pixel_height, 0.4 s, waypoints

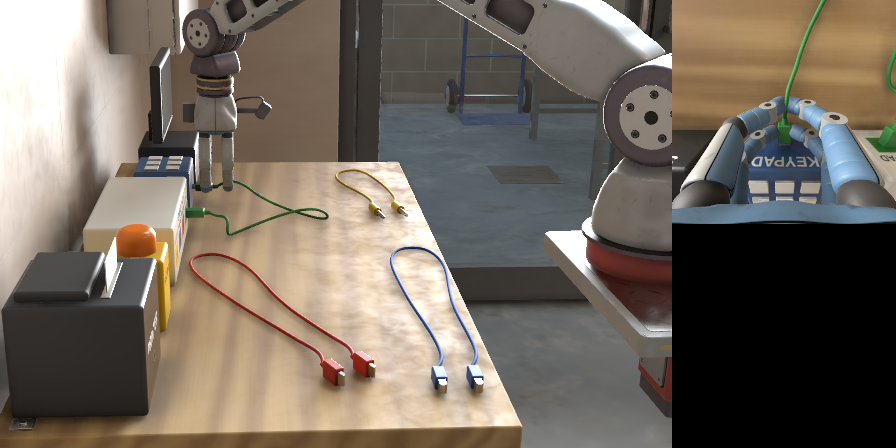R -192 493 1645, 0 100 0, 10 0 -100, 0, tips 19 -3 146, 18 6 146, -18 13 146, -18 -12 146. Base. Camera 536, 0 32 95, 100 -1 0

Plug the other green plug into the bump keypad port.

R208180045501499499500t500536471i500451456m500451461r500548462 B500500500
